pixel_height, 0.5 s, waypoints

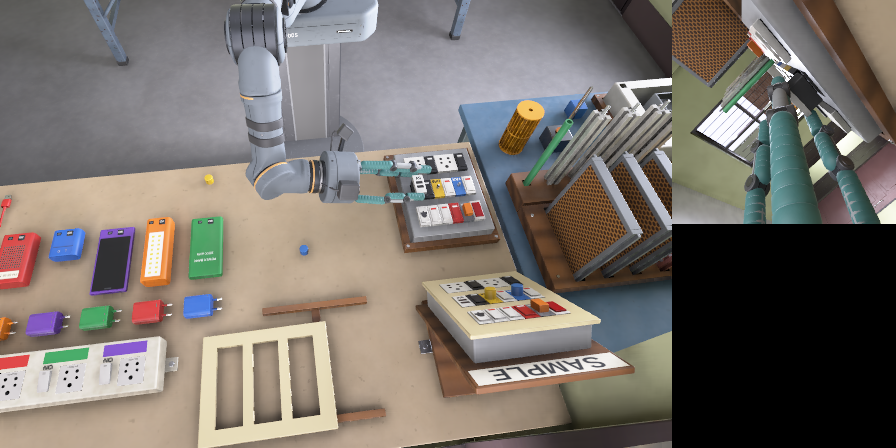R 169 687 494, 97 22 13, -21 98 -4, 52. Base. Camera 773, 0 87 49, 100 -1 0

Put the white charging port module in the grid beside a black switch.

R416182075500500500492 B500500500
